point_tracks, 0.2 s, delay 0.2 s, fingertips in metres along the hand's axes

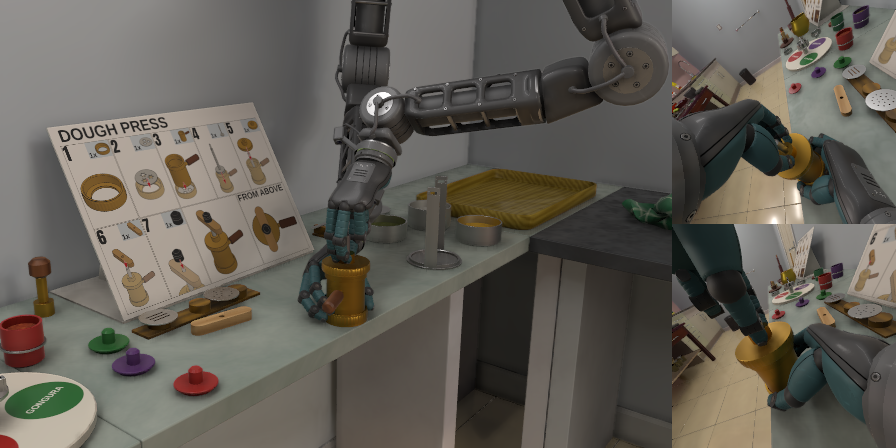R 16 127 1123, 36 76 -54, -90 11 -43, 57, tips 15 10 125, 24 79 125, 6 85 125, -10 40 61. L 16 41 1100, -3 97 26, 43 -22 87, 17, tips 15 -31 124, 24 -63 126, 6 -63 125, -10 -43 56. Base. Camera 1215, 1 -96 -28
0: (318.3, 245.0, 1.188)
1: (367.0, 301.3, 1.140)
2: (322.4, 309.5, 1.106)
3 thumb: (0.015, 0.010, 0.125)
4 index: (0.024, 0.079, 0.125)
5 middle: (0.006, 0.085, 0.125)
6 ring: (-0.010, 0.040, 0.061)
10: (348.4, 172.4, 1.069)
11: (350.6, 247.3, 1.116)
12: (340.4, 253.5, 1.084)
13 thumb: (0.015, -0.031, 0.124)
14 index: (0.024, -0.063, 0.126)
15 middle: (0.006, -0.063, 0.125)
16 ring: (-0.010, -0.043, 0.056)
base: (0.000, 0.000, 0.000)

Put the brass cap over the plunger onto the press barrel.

0: (317.8, 244.9, 1.188)
1: (362.4, 302.0, 1.136)
2: (326.3, 308.7, 1.110)
3 thumb: (0.017, 0.038, 0.120)
4 index: (0.023, 0.071, 0.124)
5 middle: (0.006, 0.068, 0.122)
6 ring: (-0.010, 0.041, 0.058)
10: (348.1, 175.0, 1.067)
11: (350.7, 251.3, 1.107)
12: (338.9, 253.5, 1.095)
13 thumb: (0.015, -0.054, 0.116)
14 index: (0.022, -0.047, 0.120)
15 middle: (0.006, -0.053, 0.121)
